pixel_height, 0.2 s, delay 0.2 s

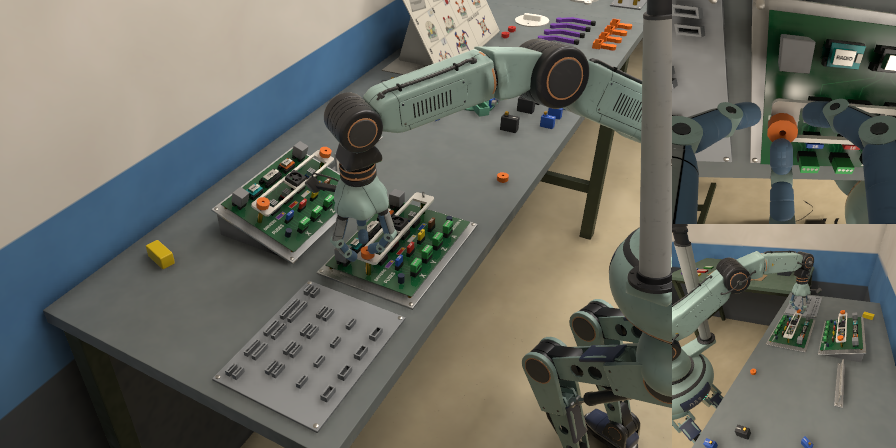R 10 748 963, 5 100 5, 83 -7 55, 29, tips 0 -29 147, 24 11 146, -12 5 140. Base. Camera 820, -3 59 81, 100 6 0

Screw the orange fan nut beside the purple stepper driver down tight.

R366248066501499499518t500503499i499502500m479515509 B499500501
